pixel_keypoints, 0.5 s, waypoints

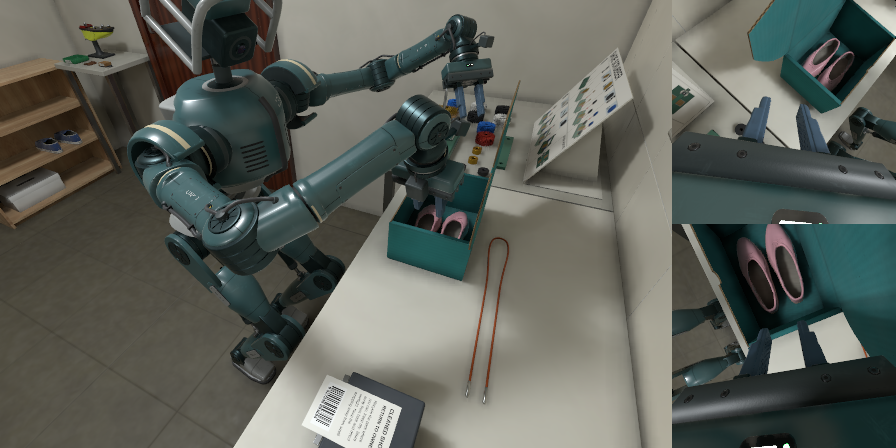R 177 -34 673, 26 53 81, 79 36 -49, 34. L 338 -279 885, 13 99 -3, -99 13 -2, 34. Base. Camera 582, -4 -76 -64

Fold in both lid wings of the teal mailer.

R590451313583503348613524338 L657264454640341494662343483
